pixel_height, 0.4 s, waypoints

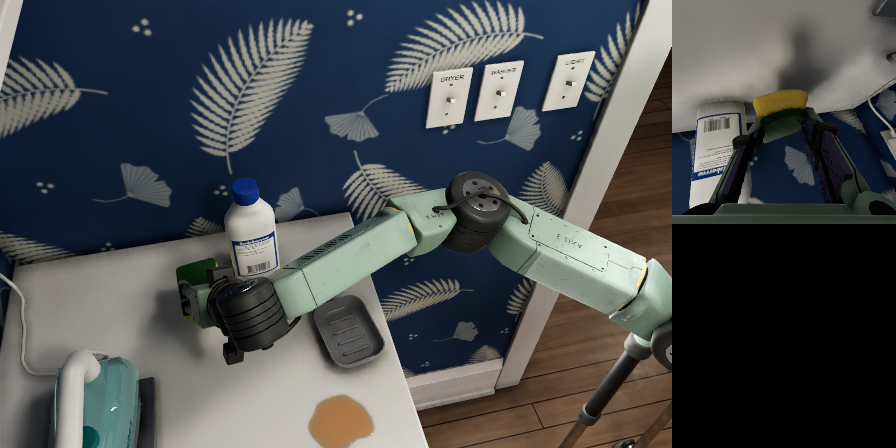R -204 762 559, -43 66 61, -89 -22 -39, 45. Camera 848, 0 73 68, 100 0 0

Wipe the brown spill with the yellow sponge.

R243326097500482497499
